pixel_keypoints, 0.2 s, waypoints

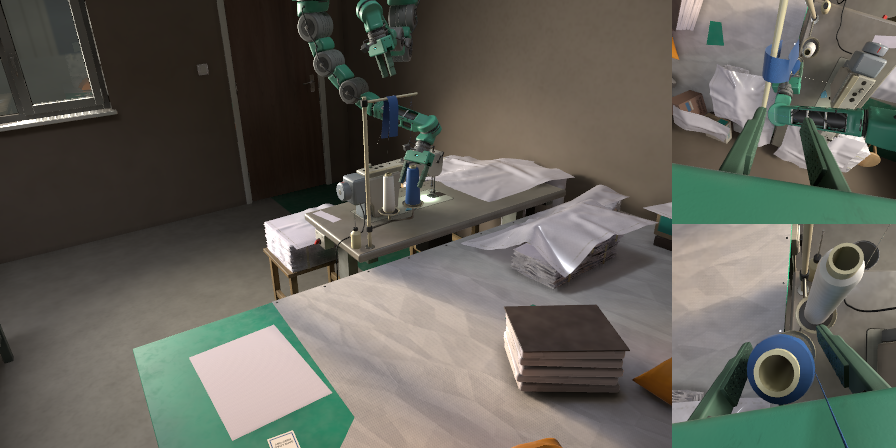R 306 -167 2059, -32 95 3, -70 -26 66, 82. L 204 -566 1919, 34 89 31, -44 -14 89, 44. Base. Camera 1727, -6 -91 -41

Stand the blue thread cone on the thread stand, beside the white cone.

R583392500584437500564429500 L543226514549273514558270514
